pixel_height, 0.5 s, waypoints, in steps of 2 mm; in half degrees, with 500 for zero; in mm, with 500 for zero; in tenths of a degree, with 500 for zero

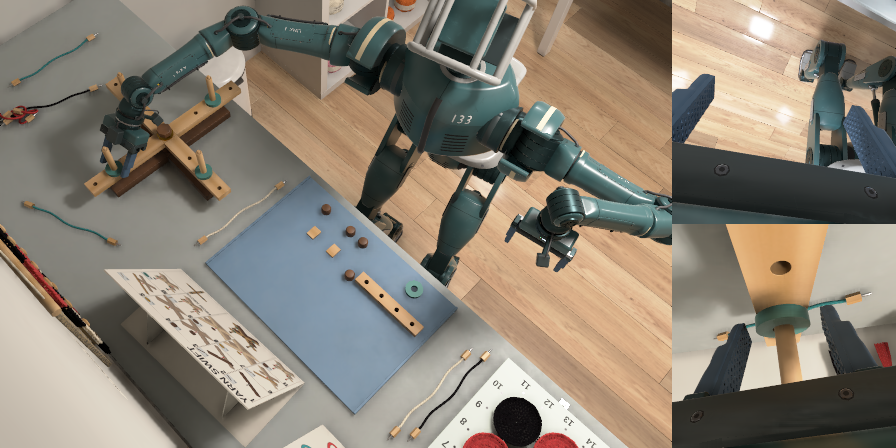R -513 1478 896, -38 77 -51, 81 1 -59, 60. L 472 1340 610, 0 100 1, -82 0 57, 110. Base. Camera 2370, 3 89 45, 100 -3 0

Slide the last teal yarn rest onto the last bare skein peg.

R133139481 L533250515499500500500
